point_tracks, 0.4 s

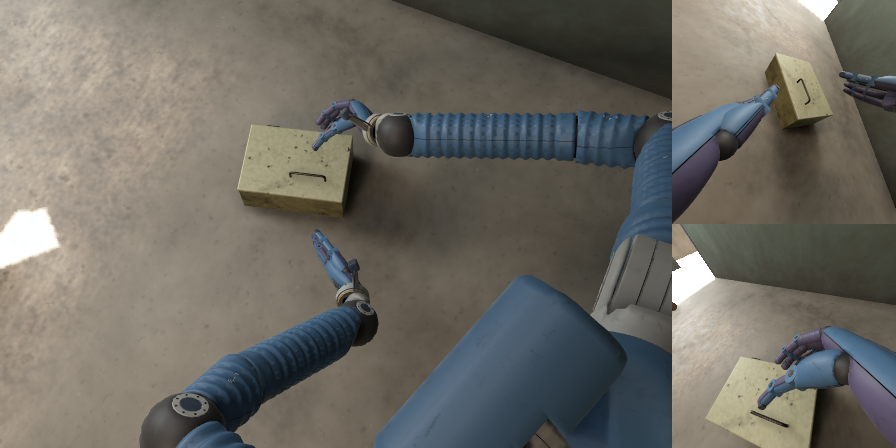R -32 -194 1646, -75 30 59, 15 -79 60, 52, tips 15 8 144, 23 75 143, 6 76 142, -10 76 137. L 66 32 1603, 53 -62 58, 79 10 -61, 31, tips 62 -120 83, 27 -161 111, 4 -172 118, -18 -163 112. Camera 1667, -4 -38 -93
0: (363.0, 111.6, 1.575)
1: (317.1, 145.1, 1.624)
2: (322.7, 121.3, 1.667)
3: (0.015, 0.008, 0.144)
4: (0.023, 0.075, 0.143)
5: (0.006, 0.076, 0.142)
6: (-0.010, 0.076, 0.137)
10: (336.0, 276.2, 1.534)
11: (376.2, 239.9, 1.588)
12: (356.3, 237.0, 1.619)
13: (0.062, -0.120, 0.083)
14: (0.027, -0.161, 0.111)
15: (0.004, -0.172, 0.118)
16: (-0.018, -0.163, 0.112)

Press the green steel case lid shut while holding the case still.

done
